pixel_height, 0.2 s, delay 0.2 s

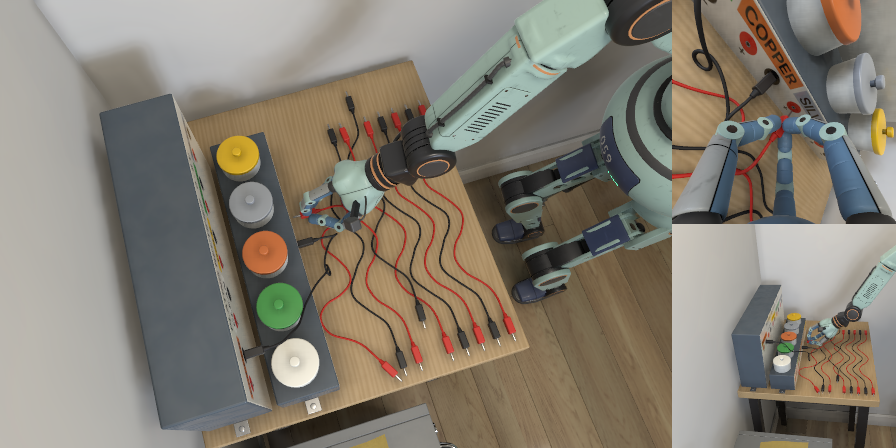R -63 978 369, -74 66 -15, -50 -37 78, 7, tips 0 -12 145, 6 3 143, -12 8 146. Camera 1026, -2 94 33, 100 2 0

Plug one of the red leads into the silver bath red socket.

R304211048500500500493t500505497i500500500m505493496
